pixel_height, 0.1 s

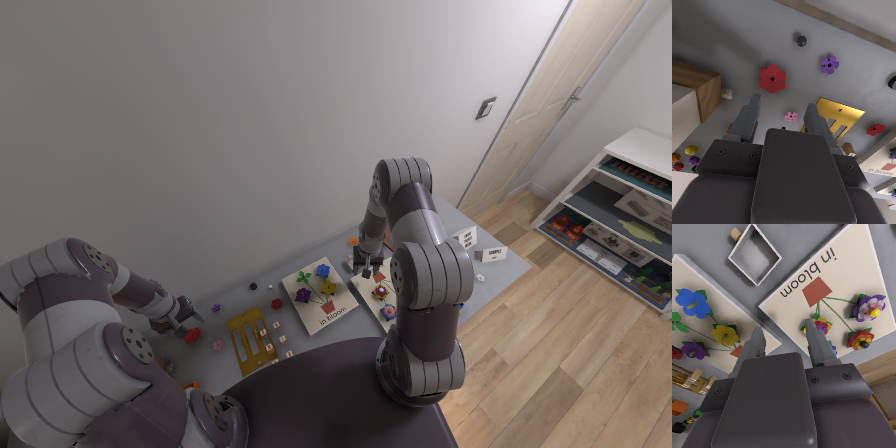R 104 760 424, 0 100 -1, 100 0 1, 58. L -457 777 242, 1 100 1, 78 -1 63, 63. Base. Head -17 50. Camera 872, 0 76 64, 100 0 0

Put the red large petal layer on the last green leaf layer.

R364270112 L186329067499493501500 B500500500 E501500
